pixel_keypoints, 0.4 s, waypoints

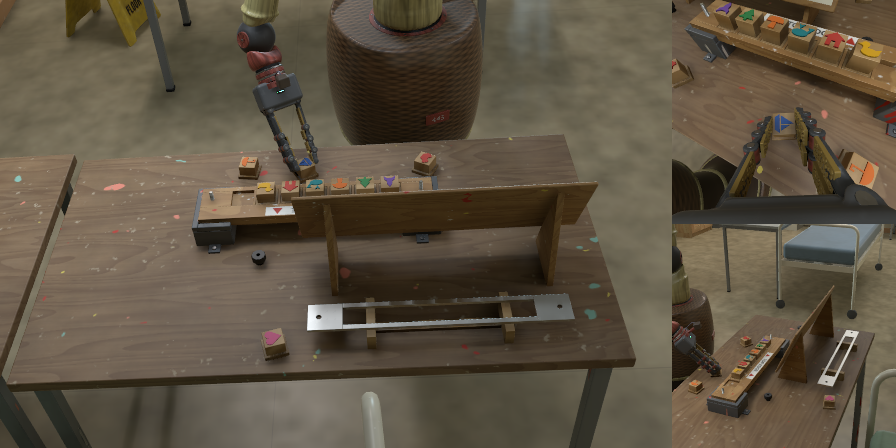R -73 -142 1759, 35 93 12, -88 37 -29, 35. Base. Camera 1160, -7 -71 -70

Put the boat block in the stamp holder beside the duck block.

R422302456458372461442386459 B500500500
